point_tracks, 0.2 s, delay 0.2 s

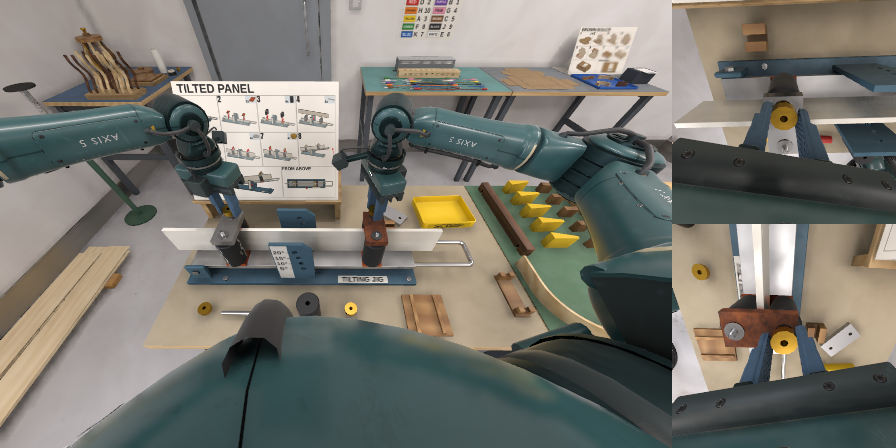R 90 -33 518, -1 65 76, -26 -73 63, 29. L -249 -34 520, 0 65 76, 96 20 -17, 29. Base. Head -15 49. Camera 551, 0 -66 -75
0: (382.6, 164.6, 0.427)
1: (378.0, 216.2, 0.503)
2: (370.2, 201.6, 0.534)
10: (204.8, 164.1, 0.429)
11: (237.0, 210.2, 0.515)
12: (218.4, 206.3, 0.524)
base: (0.000, 0.000, 0.000)
head: (-0.260, 0.851)

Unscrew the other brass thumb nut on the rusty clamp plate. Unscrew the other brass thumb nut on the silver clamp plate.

0: (383.1, 164.5, 0.427)
1: (379.8, 213.8, 0.508)
2: (369.0, 203.9, 0.528)
10: (205.2, 164.2, 0.429)
11: (236.0, 208.0, 0.520)
12: (219.4, 208.7, 0.519)
